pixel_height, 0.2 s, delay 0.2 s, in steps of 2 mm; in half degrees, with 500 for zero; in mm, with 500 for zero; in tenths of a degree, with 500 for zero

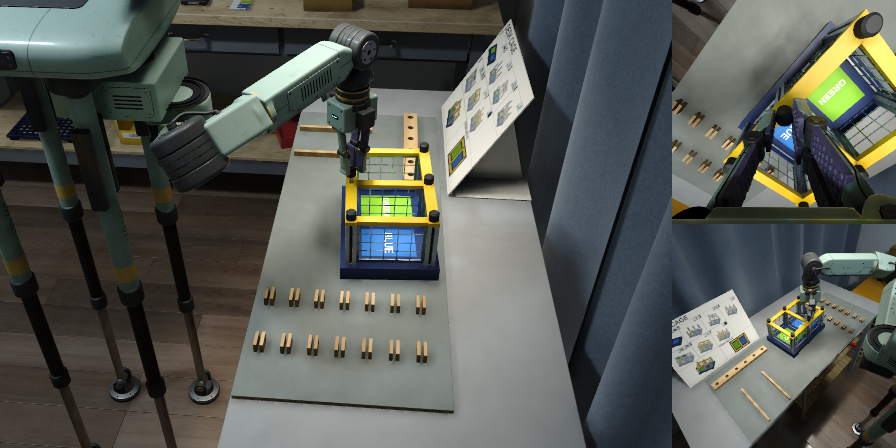R 30 755 1138, 0 100 0, 76 0 65, 18. Base. Camera 1767, 0 62 78, 100 0 0

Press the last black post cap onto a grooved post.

R350167502501500500490
